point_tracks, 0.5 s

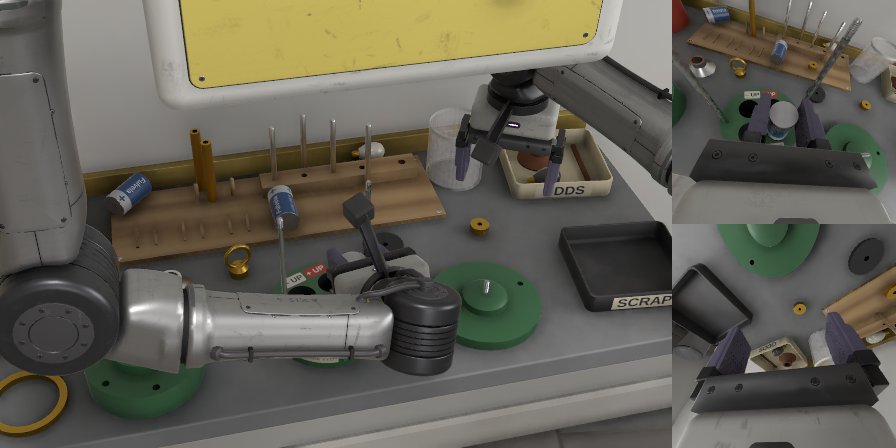R 206 -63 1079, 0 76 65, -96 -18 22, 94. L 20 43 992, -34 -31 89, 93 -24 27, 32. Base. Camera 786, 0 -76 -65
0: (518.1, 85.7, 1.001)
1: (552.8, 178.8, 1.067)
2: (458.7, 162.8, 1.092)
10: (395.7, 303.6, 0.885)
11: (374.6, 256.1, 0.999)
12: (331.2, 267.8, 0.985)
base: (0.000, 0.000, 0.000)

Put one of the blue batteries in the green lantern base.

10: (394.2, 311.3, 0.894)
11: (371.0, 264.0, 1.007)
12: (332.9, 274.3, 0.995)
